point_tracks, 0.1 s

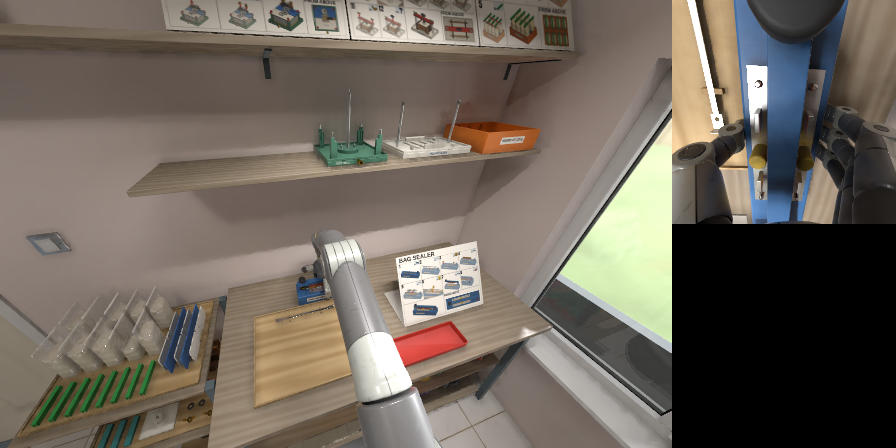R -55 305 1095, 0 85 53, -27 -51 82, 84, tips 0 -56 176, 30 51 178, 0 51 178, -30 51 178. Base. Camera 886, 0 -85 -53
0: (323.0, 267.2, 1.031)
1: (326.2, 293.6, 1.052)
2: (321.4, 277.9, 1.137)
3: (0.000, -0.056, 0.176)
4: (0.030, 0.051, 0.178)
5: (0.000, 0.051, 0.178)
6: (-0.030, 0.051, 0.178)
base: (0.000, 0.000, 0.000)

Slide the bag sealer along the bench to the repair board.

0: (320.6, 267.6, 1.027)
1: (323.5, 292.9, 1.055)
2: (319.4, 279.4, 1.127)
3: (0.000, -0.026, 0.172)
4: (0.030, 0.032, 0.176)
5: (0.000, 0.032, 0.176)
6: (-0.030, 0.031, 0.176)
base: (0.000, 0.000, -0.001)
